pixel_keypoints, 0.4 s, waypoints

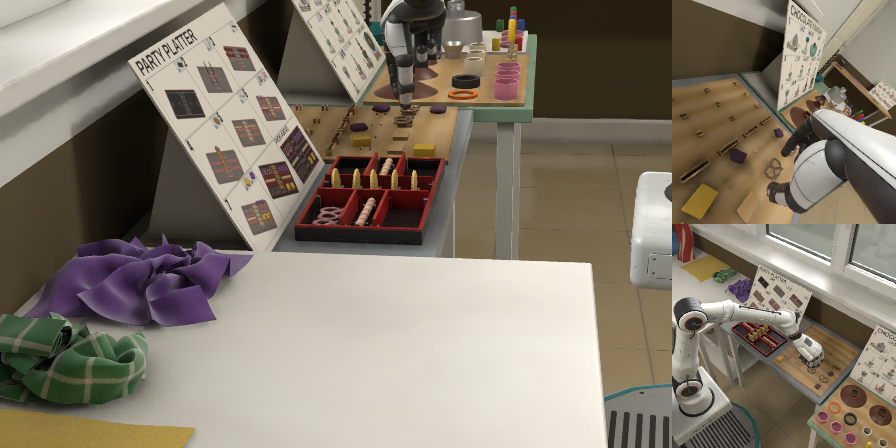R 114 -230 1907, 4 94 34, -11 -34 93, 32, tips 21 29 177, 21 104 178, 9 62 106, -14 57 94, -30 56 85. Base. Camera 1266, -4 -93 -35

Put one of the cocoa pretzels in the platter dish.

R564214511566320513563310510t500500500i500500500m500500499r500500500l500500499 B500500500
